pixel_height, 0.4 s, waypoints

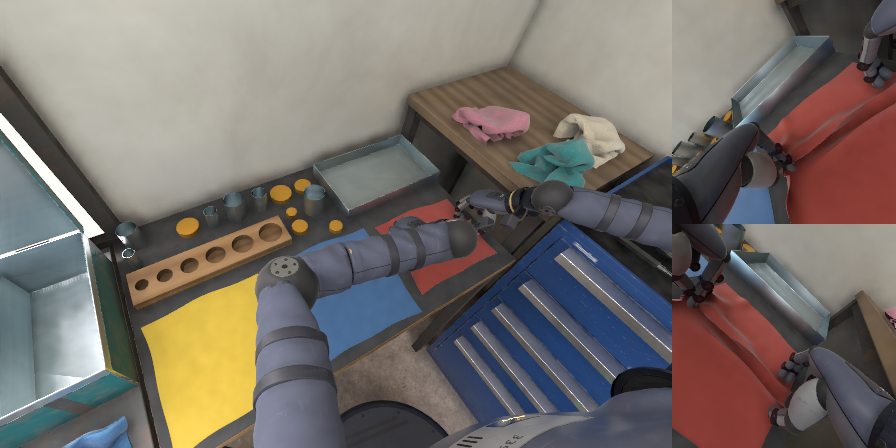R 403 650 510, 0 100 0, -61 0 79, 41, tips 15 18 124, 24 74 125, 7 74 125, -10 40 66, -21 39 60. L 223 651 426, 0 100 0, 40 0 -92, 0, tips 13 -56 118, 23 -44 124, 5 -60 124, -10 -43 56, -22 -42 51. Base. Camera 665, 6 80 60, 100 -8 0

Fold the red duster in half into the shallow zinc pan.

R468223015500500500487t501507499i500496499m499494499r500500495l502500495 L405248014500500500500t506482489i495511494m501512494r500500500l501501501
